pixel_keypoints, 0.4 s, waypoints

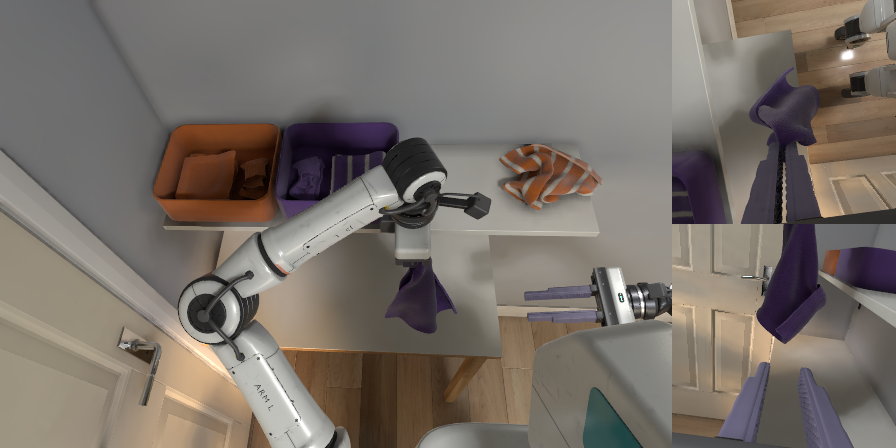R 392 164 907, -94 11 31, 7 -86 50, 32. L 125 57 769, 12 47 88, -6 88 -46, 5. Base. Camera 1923, -8 -51 -86

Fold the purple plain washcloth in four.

L574499500572560498572536501 B500500500
